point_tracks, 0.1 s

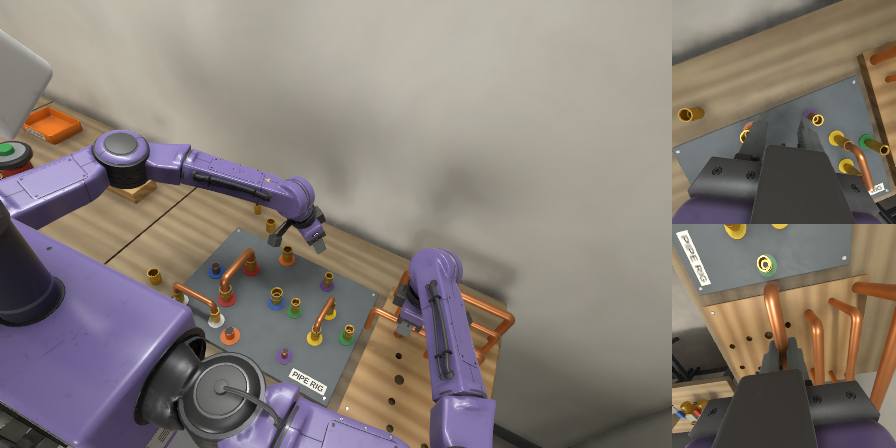R 151 224 814, -13 67 73, 42 -62 66, 13. L -55 47 980, 18 50 84, 54 67 -51, 43. Base. Camera 1741, 14 -67 -73
0: (420.1, 295.7, 0.727)
1: (401.6, 331.0, 0.803)
2: (406.2, 318.8, 0.825)
10: (302.5, 217.1, 0.879)
11: (320.4, 249.0, 0.964)
12: (308.1, 232.5, 0.996)
base: (0.000, 0.000, 0.000)

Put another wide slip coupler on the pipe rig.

0: (392.3, 278.9, 0.726)
1: (377.1, 313.5, 0.806)
2: (380.3, 306.3, 0.820)
10: (291.0, 208.3, 0.918)
11: (307.2, 238.6, 1.007)
12: (292.6, 224.6, 1.034)
